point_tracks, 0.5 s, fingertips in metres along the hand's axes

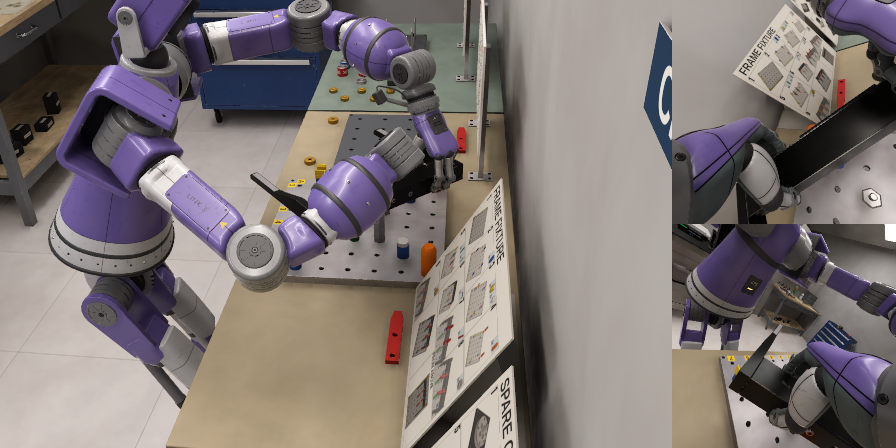R 24 -24 1425, -4 75 66, -56 -56 61, 42, tips 15 22 124, 24 79 125, 6 79 125, -10 43 56. L 190 -93 1514, -3 75 67, -56 -57 61, 42, tips 15 -16 125, 24 -74 125, 7 -74 125, -11 -43 56. Base. Camera 924, -6 -83 -55
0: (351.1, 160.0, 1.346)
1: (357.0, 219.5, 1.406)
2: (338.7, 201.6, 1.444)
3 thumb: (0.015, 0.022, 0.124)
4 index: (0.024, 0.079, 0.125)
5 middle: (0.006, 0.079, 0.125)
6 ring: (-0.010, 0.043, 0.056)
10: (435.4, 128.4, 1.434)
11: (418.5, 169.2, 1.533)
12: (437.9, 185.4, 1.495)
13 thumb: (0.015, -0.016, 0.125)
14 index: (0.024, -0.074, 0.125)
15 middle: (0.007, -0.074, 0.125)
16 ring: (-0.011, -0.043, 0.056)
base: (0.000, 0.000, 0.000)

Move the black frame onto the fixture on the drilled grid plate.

0: (350.3, 158.5, 1.343)
1: (354.0, 215.7, 1.409)
2: (339.9, 201.8, 1.437)
3 thumb: (0.020, 0.063, 0.106)
4 index: (0.022, 0.056, 0.120)
5 middle: (0.005, 0.057, 0.118)
6 ring: (-0.010, 0.042, 0.056)
10: (435.1, 126.8, 1.431)
11: (420.3, 169.3, 1.526)
12: (435.1, 181.8, 1.498)
13 thumb: (0.020, -0.062, 0.108)
14 index: (0.021, -0.050, 0.118)
15 middle: (0.006, -0.051, 0.116)
16 ring: (-0.011, -0.043, 0.055)
base: (0.019, -0.002, 0.225)
